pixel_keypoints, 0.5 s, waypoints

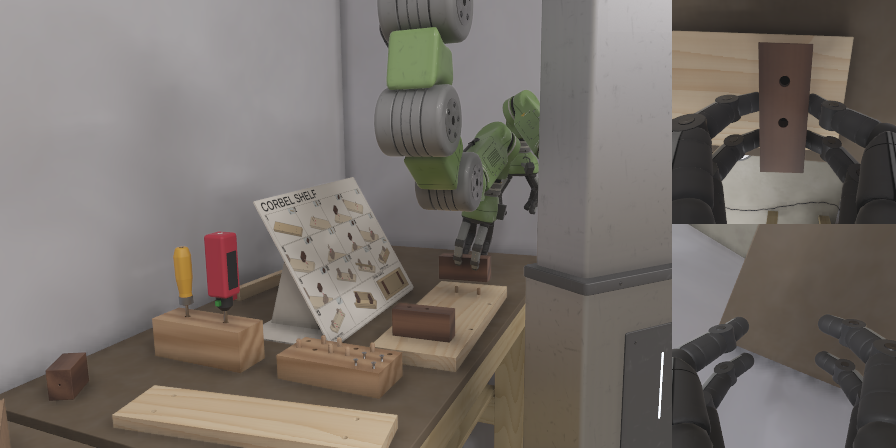R 462 -42 1625, 2 95 31, -100 5 -7, 58, tips 18 -37 147, 18 37 147, -18 37 147, -18 -37 146. L 286 79 1353, -17 96 22, 42 -14 90, 30, tips 18 23 142, 18 -24 143, -18 -24 143, -18 22 143. Base. Camera 420, -4 -98 -17

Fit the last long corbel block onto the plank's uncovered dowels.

R680406500691473499664475500t500501500i500500500m500501500r500500500 L643478500633555496629561506t500451465i501562442m500563444r501439442 B500500500
